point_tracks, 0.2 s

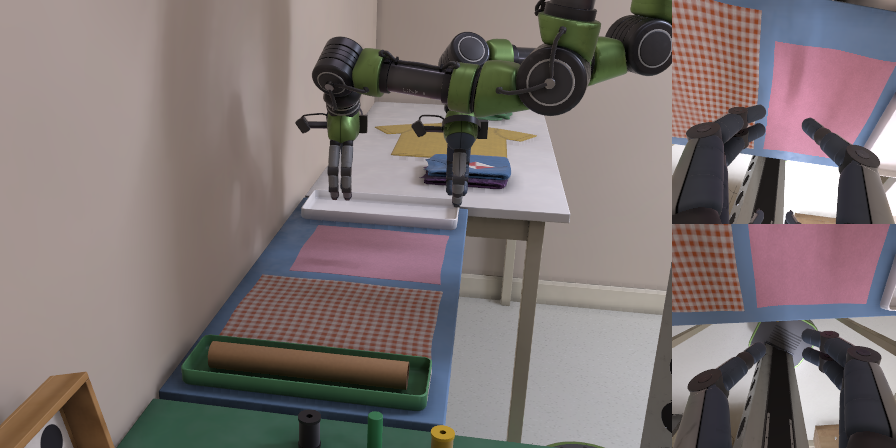R 216 -57 1396, 0 93 38, 13 -38 92, 39, tips 0 -29 146, 12 28 146, -12 28 146. L 13 -67 1422, -1 95 31, 14 -30 94, 40, tips 0 29 146, 12 -28 147, -12 -28 147. Base. Camera 1365, 1 -94 -34
0: (459.8, 125.8, 1.351)
1: (456.2, 196.9, 1.369)
2: (456.0, 185.6, 1.424)
3: (0.000, -0.029, 0.146)
4: (0.012, 0.028, 0.146)
5: (-0.012, 0.028, 0.146)
10: (342.8, 120.5, 1.385)
11: (344.2, 181.9, 1.450)
12: (340.0, 190.3, 1.394)
13: (0.000, 0.029, 0.146)
14: (0.012, -0.028, 0.147)
15: (-0.012, -0.028, 0.147)
base: (0.000, 0.000, 0.000)

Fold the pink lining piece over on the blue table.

0: (458.9, 125.8, 1.353)
1: (455.4, 196.8, 1.371)
2: (455.2, 185.6, 1.426)
4: (0.012, 0.028, 0.147)
5: (-0.012, 0.028, 0.147)
10: (342.2, 120.8, 1.388)
11: (343.8, 182.1, 1.452)
12: (339.5, 190.5, 1.396)
13: (0.000, 0.028, 0.146)
14: (0.012, -0.029, 0.147)
15: (-0.012, -0.029, 0.147)
base: (0.029, 0.006, -0.063)
